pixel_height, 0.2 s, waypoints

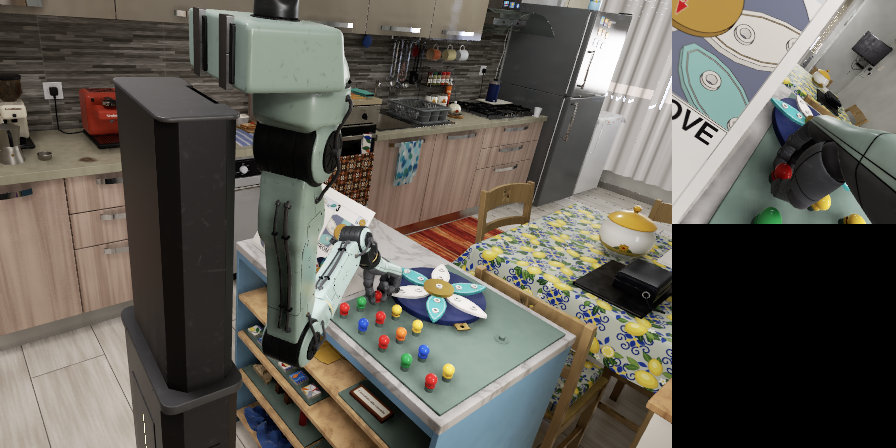R 204 774 1176, 4 100 2, 80 -5 60, 13, tips 19 38 149, 31 72 150, 8 70 150, -14 48 79. Base. Camera 812, 5 43 90, 99 -11 0

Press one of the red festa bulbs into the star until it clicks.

R377294043500500500487t501516496i499491498m499495497r500500496 B500500500
